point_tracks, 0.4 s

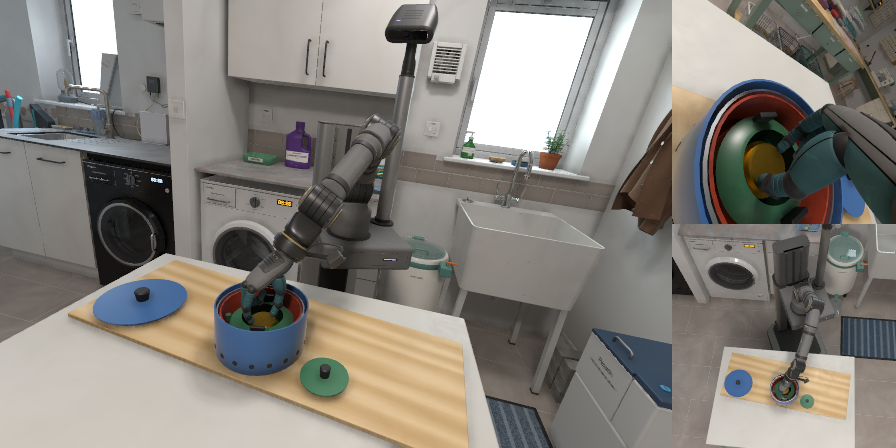R -131 159 570, -14 92 38, -80 12 -59, 19, tips 13 16 104, 13 59 105, 5 36 62. Camera 422, 12 -94 -33
0: (264.4, 253.3, 0.524)
1: (270.5, 310.3, 0.581)
2: (249.9, 316.5, 0.558)
3: (0.013, 0.016, 0.104)
4: (0.013, 0.059, 0.105)
5: (0.005, 0.036, 0.062)

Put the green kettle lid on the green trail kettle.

0: (266.1, 240.4, 0.516)
1: (272.0, 300.1, 0.571)
2: (250.9, 305.6, 0.549)
3: (0.013, 0.017, 0.104)
4: (0.012, 0.061, 0.105)
5: (0.005, 0.037, 0.063)
